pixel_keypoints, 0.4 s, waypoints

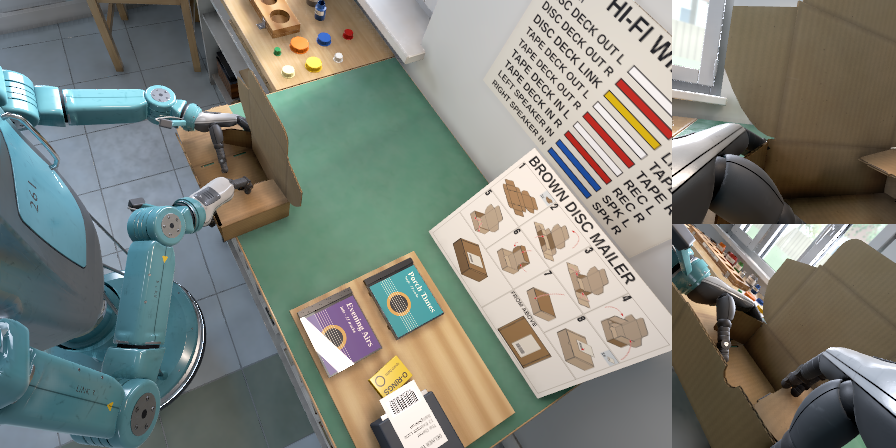R -234 -40 902, 4 23 97, 64 -76 15, 86, tips 16 -2 126, 21 99 126, 4 99 125. L -215 -167 1008, 51 82 26, -84 54 -5, 96, tips 26 14 122, 20 -98 126, 4 -107 126. Base. Camera 1660, 14 -43 -89

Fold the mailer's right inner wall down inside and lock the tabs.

R381448533372506517414462530t499495499i500503499m500502500 L380334506390418512429380505t466496496i502501500m500500500 B500500500
